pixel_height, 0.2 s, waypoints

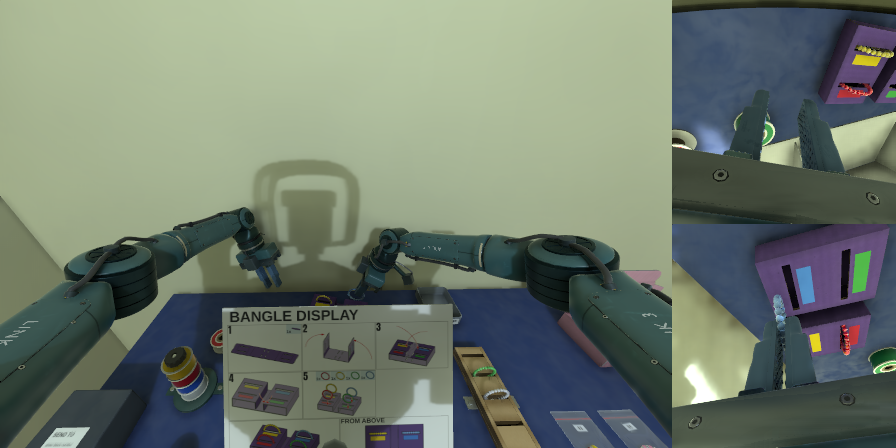R 70 511 471, -36 93 8, -22 0 -98, 5. L -188 490 482, 33 93 -16, 91 -36 -20, 26. Base. Camera 603, 0 51 86, 100 0 0

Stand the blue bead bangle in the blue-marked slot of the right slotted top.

R358295085500499500495 L272282112500500501500 B500500500
